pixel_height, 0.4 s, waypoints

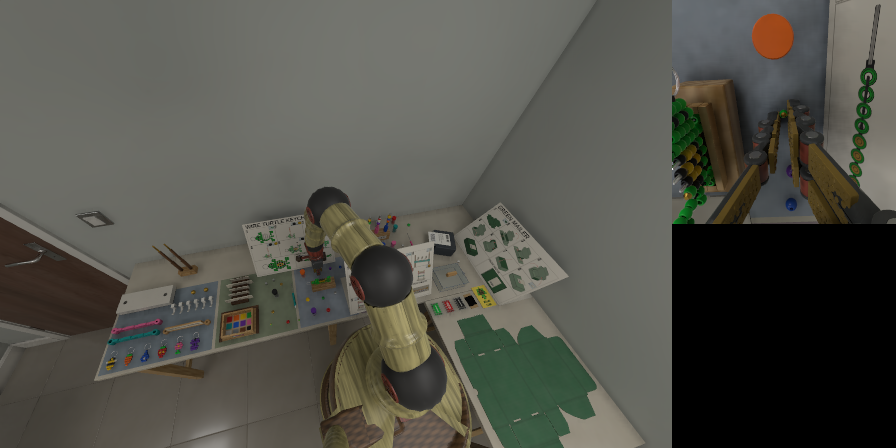R -91 1089 524, 0 100 0, -22 0 97, 8. Base. Camera 1108, 0 79 61, 100 0 0

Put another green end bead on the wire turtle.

R318269080500503500498 B500500500
